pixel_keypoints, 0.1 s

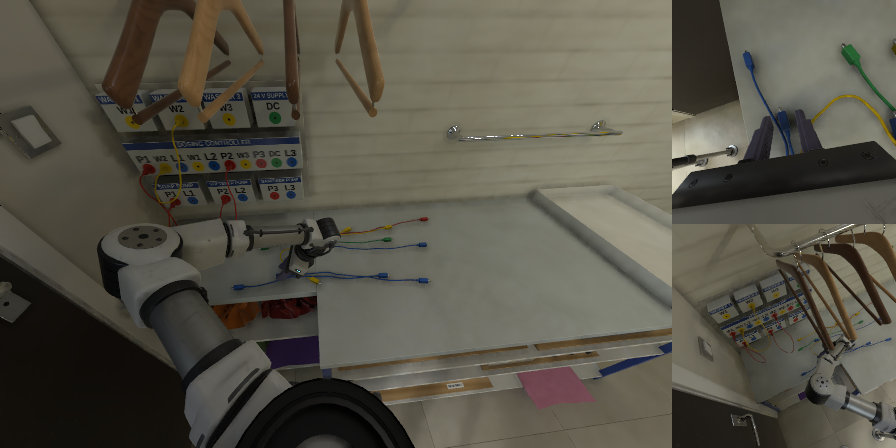R -170 149 701, -64 57 52, 2 -66 75, 32. Base. Camera 606, 0 -74 -67

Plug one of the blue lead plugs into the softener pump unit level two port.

R467544509444583509447562508 B500500500
